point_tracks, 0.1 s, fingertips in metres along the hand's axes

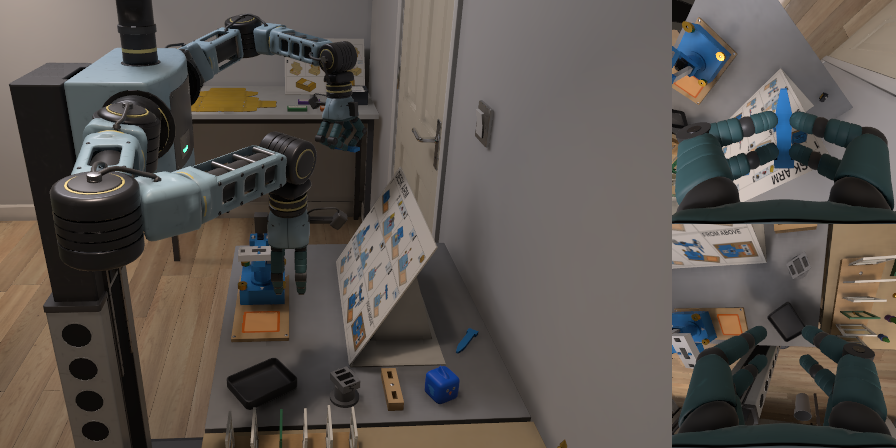R -76 88 1021, -2 84 54, 3 54 -84, 36, tips 19 -25 131, 19 27 131, -19 26 131, -19 -27 131. L 15 -171 1462, 5 93 37, 64 -32 70, 9, tips 18 12 108, 19 -13 108, -19 -13 108, -19 13 108. Base. Camera 1572, 2 -90 -43
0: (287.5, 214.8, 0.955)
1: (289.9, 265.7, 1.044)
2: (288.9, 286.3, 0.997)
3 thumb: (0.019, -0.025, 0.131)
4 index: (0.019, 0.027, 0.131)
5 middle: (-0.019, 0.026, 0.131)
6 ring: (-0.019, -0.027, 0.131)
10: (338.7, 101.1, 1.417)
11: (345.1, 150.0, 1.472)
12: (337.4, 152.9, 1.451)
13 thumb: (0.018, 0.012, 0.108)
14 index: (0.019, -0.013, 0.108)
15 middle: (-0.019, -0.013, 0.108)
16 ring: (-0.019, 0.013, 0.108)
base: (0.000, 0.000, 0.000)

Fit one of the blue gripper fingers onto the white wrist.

0: (292.0, 194.6, 1.005)
1: (295.7, 238.2, 1.102)
2: (293.9, 254.5, 1.072)
3 thumb: (0.019, -0.021, 0.130)
4 index: (0.019, 0.018, 0.129)
5 middle: (-0.019, 0.018, 0.129)
6 ring: (-0.019, -0.019, 0.129)
10: (327.3, 118.0, 1.408)
11: (338.2, 169.3, 1.428)
12: (330.6, 170.5, 1.419)
13 thumb: (0.018, 0.009, 0.107)
14 index: (0.019, -0.008, 0.106)
15 middle: (-0.019, -0.008, 0.106)
16 ring: (-0.019, 0.008, 0.106)
